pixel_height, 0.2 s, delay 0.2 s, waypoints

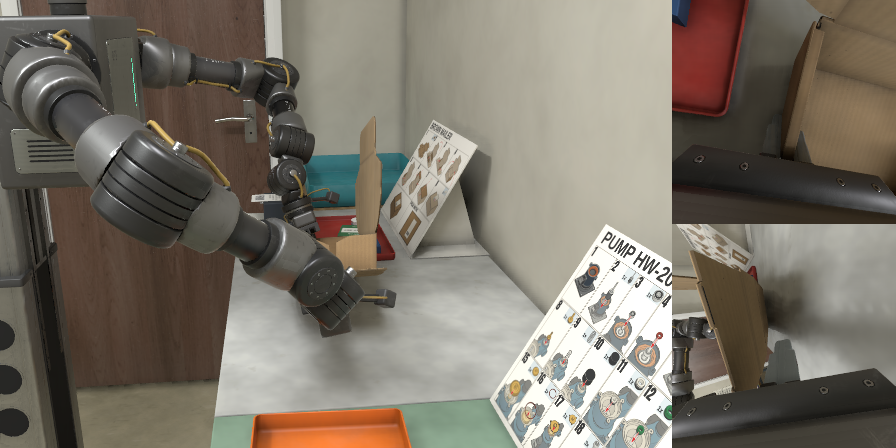R -18 449 1056, -2 43 90, 20 89 -42, 0. L -41 515 1413, 35 90 -27, 11 -32 -94, 9. Base. Camera 536, 0 28 96, 100 2 0

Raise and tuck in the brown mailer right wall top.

R328301079499501499500 L320267016501500497491 B500500500
